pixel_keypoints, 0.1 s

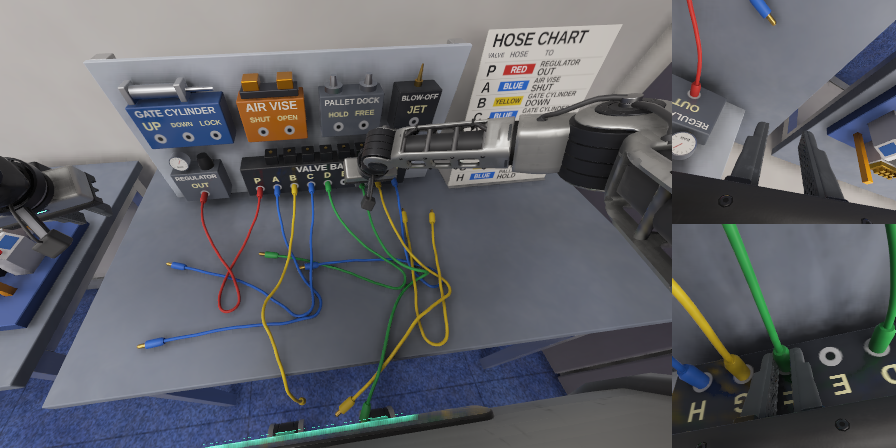R 68 -110 658, -6 11 99, -99 10 -8, 13. L -427 -18 439, -22 19 96, -89 36 -28, 30. Base. Head -7 52. Camera 513, 0 -62 -79

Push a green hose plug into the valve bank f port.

R534414497529436497520437499 L191452500 B500500500 E500499
